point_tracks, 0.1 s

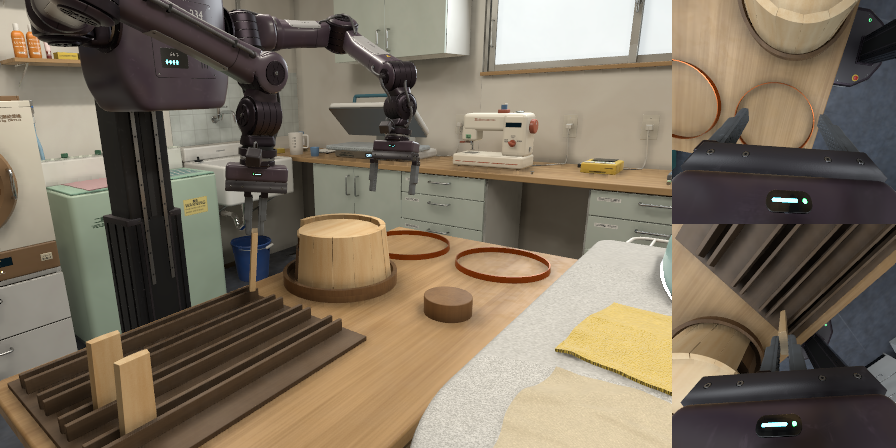R -155 8 894, -8 97 24, -98 -4 -19, 11. L 144 -92 1214, -9 99 8, -84 -12 53, 100. Base. Camera 401, -3 -97 -26
0: (256.3, 164.2, 0.866)
1: (262.0, 227.5, 0.897)
2: (245.3, 226.9, 0.891)
10: (395.6, 140.6, 1.204)
11: (370.4, 185.6, 1.245)
12: (412.5, 189.5, 1.182)
base: (0.000, 0.000, 0.000)

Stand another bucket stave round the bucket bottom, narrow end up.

0: (277.7, 160.7, 0.918)
1: (280.0, 220.7, 0.947)
2: (270.1, 220.7, 0.941)
10: (395.5, 140.5, 1.203)
11: (370.3, 185.5, 1.245)
12: (412.5, 189.3, 1.182)
